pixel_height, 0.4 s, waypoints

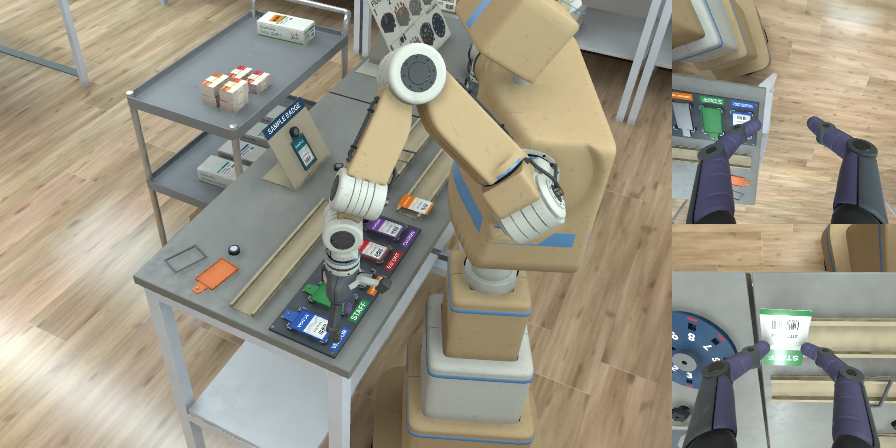R 398 1135 1745, -4 100 4, -51 1 -86, 35, tips 0 -25 146, 0 27 147. L 8 978 835, 0 100 0, -30 0 -95, 53, tips 0 35 146, 0 -35 147. Base. Camera 1204, 0 66 75, 100 0 0

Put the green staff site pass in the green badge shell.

R470120070500500500485t500504499i500496499 L341321226500500500499t500500500i500499500 B487509546
